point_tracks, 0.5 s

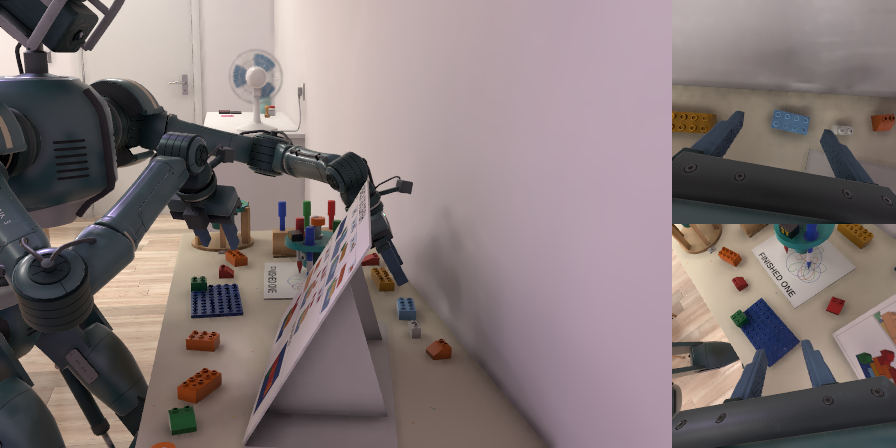R -206 28 1198, 15 66 74, 96 9 -27, 44. L 117 85 1278, 47 86 21, -1 24 -97, 98. Base. Camera 473, 2 -97 -24
0: (198.6, 192.0, 1.109)
1: (202.1, 237.3, 1.206)
2: (235.3, 240.8, 1.189)
10: (367.9, 213.3, 1.253)
11: (399.7, 278.0, 1.221)
12: (394.8, 258.9, 1.335)
base: (0.000, 0.000, 0.000)

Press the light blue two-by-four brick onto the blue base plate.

0: (204.8, 175.7, 1.008)
1: (223.2, 227.1, 1.105)
2: (253.0, 233.3, 1.070)
10: (370.7, 223.7, 1.252)
11: (402.8, 288.6, 1.219)
12: (397.6, 268.7, 1.334)
